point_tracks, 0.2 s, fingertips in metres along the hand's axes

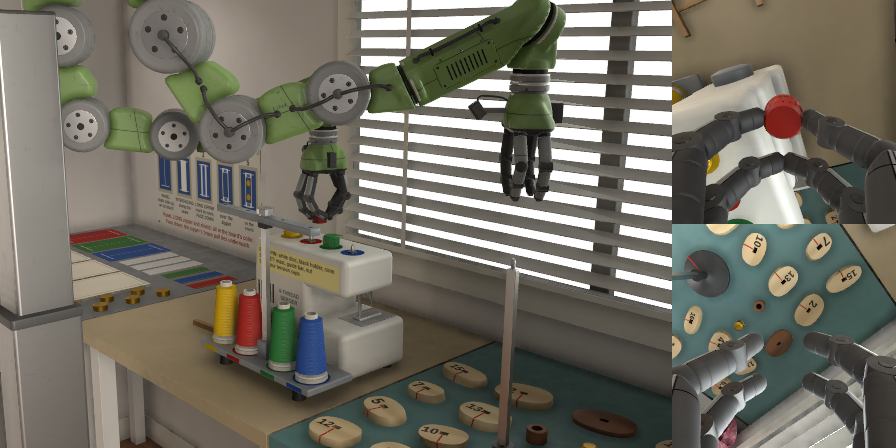R 293 -54 1235, -1 98 22, -3 -22 98, 30, tips 19 -23 147, 18 23 146, -18 23 146, -18 -23 146. L -26 -20 1647, 0 98 22, 90 -9 42, 25, tips 18 19 146, 18 -21 146, -18 -6 141, -18 6 141. Base. Camera 606, 1 -98 -22
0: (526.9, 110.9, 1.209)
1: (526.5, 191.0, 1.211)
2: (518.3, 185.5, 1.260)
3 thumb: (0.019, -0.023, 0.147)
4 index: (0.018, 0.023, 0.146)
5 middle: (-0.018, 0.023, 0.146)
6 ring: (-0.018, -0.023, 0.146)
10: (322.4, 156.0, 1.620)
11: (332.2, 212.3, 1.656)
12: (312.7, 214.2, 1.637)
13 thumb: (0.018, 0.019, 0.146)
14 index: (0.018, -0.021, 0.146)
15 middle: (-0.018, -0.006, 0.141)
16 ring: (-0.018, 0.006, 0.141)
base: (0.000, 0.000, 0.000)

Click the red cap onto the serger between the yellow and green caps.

0: (526.7, 110.7, 1.209)
1: (526.3, 190.9, 1.211)
2: (518.1, 185.3, 1.260)
5 middle: (-0.018, 0.022, 0.146)
10: (321.3, 151.2, 1.570)
11: (327.4, 209.7, 1.603)
12: (314.6, 211.1, 1.588)
13 thumb: (0.018, 0.001, 0.139)
14 index: (0.018, 0.005, 0.136)
15 middle: (-0.018, 0.003, 0.136)
16 ring: (-0.018, -0.004, 0.136)
